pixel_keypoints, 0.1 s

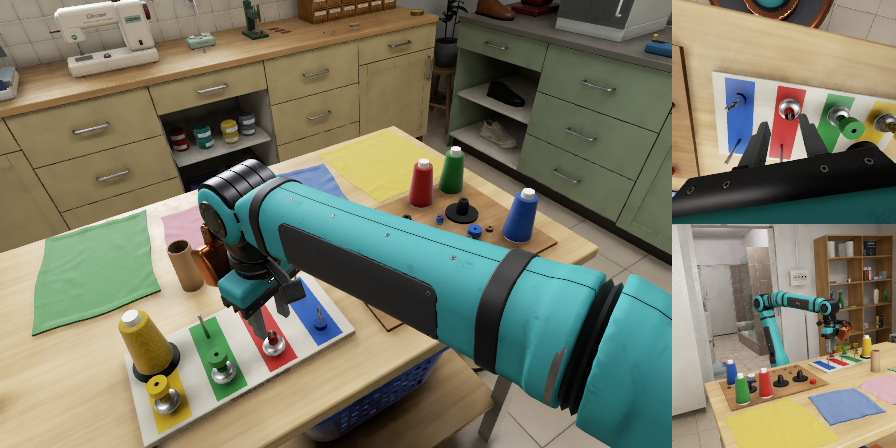R -99 148 625, 5 78 63, -59 53 -60, 40. Camera 579, -6 -78 -63

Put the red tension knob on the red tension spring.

R438494544457562542441601534
